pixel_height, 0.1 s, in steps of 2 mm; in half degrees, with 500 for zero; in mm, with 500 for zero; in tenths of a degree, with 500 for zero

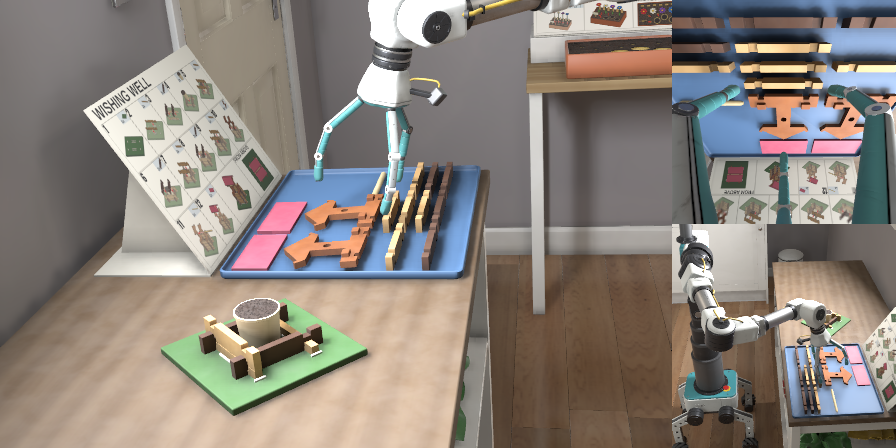R 0 522 1409, -25 97 5, -65 -13 -75, 147, tips 0 -80 199, 69 40 200, -69 40 200. Base. Camera 1383, -4 38 92, 100 10 0

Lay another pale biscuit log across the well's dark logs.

R366188428501500500501t500500500i500500500m500500500 B500500500
